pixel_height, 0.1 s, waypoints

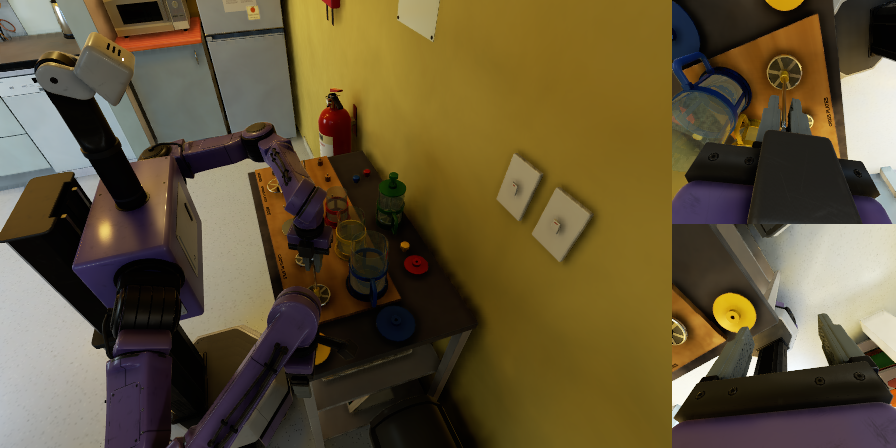R -80 701 294, 0 100 0, -6 0 -100, 81. L -75 671 541, 0 100 0, -97 0 22, 15. Base. Camera 818, -2 70 71, 100 3 0

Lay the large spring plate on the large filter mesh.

R305368118 L310249192500500500500 B500500499
